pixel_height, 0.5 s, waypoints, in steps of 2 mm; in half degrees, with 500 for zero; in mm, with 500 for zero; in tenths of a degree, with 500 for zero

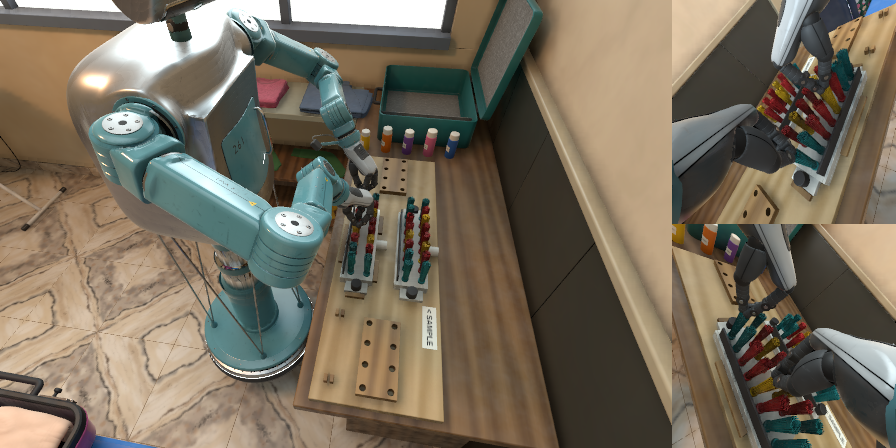R 49 692 635, 0 100 0, 94 0 35, 0, tips 14 43 123, 22 50 125, 4 49 125. L 69 692 760, 0 100 0, -77 0 63, 0, tips 14 -42 123, 21 -50 125, 4 -49 125. Base. Camera 1628, -1 74 67, 100 1 0

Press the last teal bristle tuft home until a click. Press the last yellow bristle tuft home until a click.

R355224461501500500500t502508498i499494498m500498499 L360192461500498500500t503492497i499507497m500502499 B500501500
